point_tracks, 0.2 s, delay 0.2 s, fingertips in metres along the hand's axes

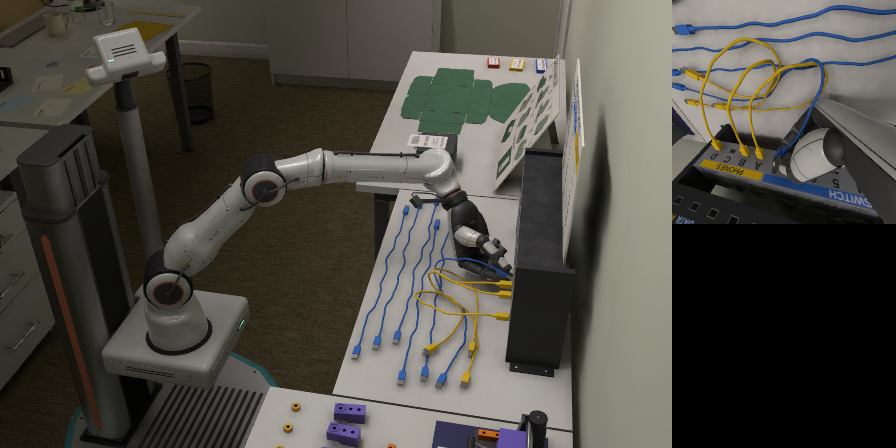R 378 106 1742, 60 47 -65, 1 81 59, 0, tips 22 54 176, 23 81 179, 9 64 89, -14 61 79, -31 60 72. Base. Camera 1144, -3 -83 -55
0: (464.5, 244.0, 1.820)
1: (502.6, 266.3, 1.736)
2: (501.5, 273.1, 1.748)
3 thumb: (0.022, 0.054, 0.176)
4 index: (0.023, 0.081, 0.179)
5 middle: (0.009, 0.064, 0.089)
6 ring: (-0.014, 0.061, 0.079)
7 little: (-0.031, 0.060, 0.072)
base: (0.000, 0.000, 0.000)

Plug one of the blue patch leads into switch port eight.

0: (465.7, 244.9, 1.817)
1: (504.0, 267.2, 1.734)
2: (503.0, 274.0, 1.745)
3 thumb: (0.024, 0.073, 0.169)
4 index: (0.026, 0.060, 0.171)
6 ring: (-0.015, 0.060, 0.080)
7 little: (-0.030, 0.059, 0.072)
